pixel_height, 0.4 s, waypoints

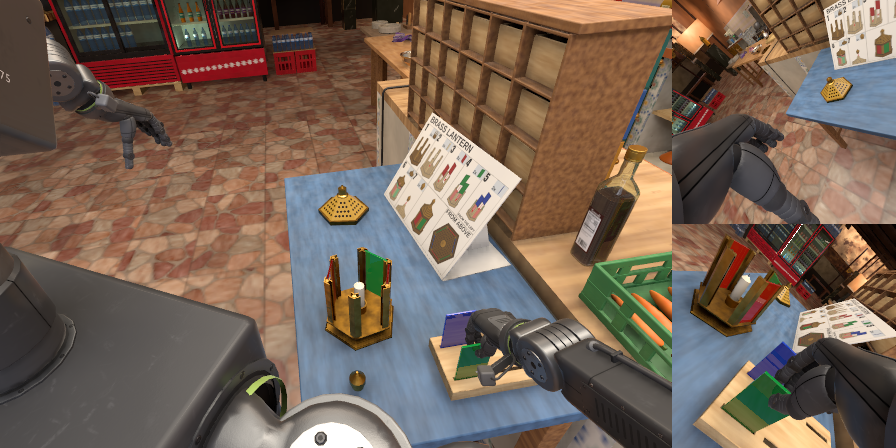R 210 566 381, -2 99 16, -18 -16 97, 3, tips 13 31 105, 20 47 106, 5 47 105, -8 34 56, -18 33 50. L -381 297 656, 0 100 0, -36 0 -93, 81, tips 13 10 103, 18 -89 104, 3 -90 105, -11 -90 102, -24 -88 86. Base. Camera 683, -4 60 80, 100 6 0

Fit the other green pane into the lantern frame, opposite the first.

R478342130500500500497t501510496i499494498m500496498r500500498l500500499 L148151387 B500500500
